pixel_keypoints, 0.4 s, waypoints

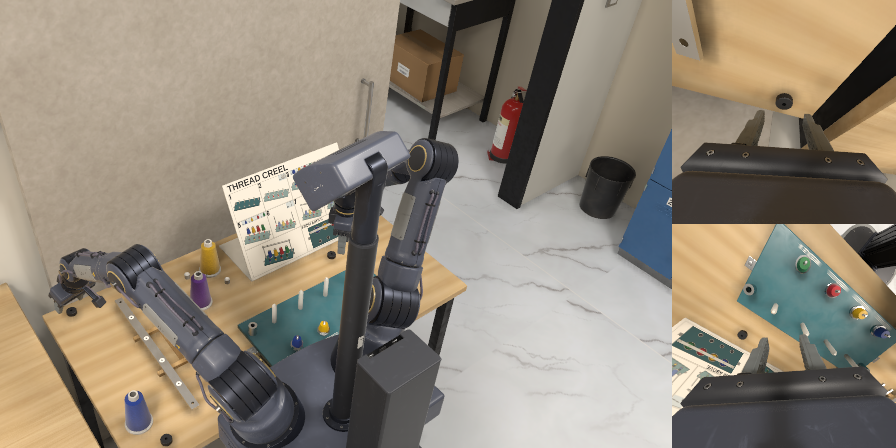R 20 56 1891, -6 76 64, -20 62 -76, 44. L -728 213 1829, -41 50 76, -60 49 -64, 55. Base. Camera 1436, 7 -76 -64

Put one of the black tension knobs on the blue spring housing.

R509479500 L241599512224638511248615511 B500500500
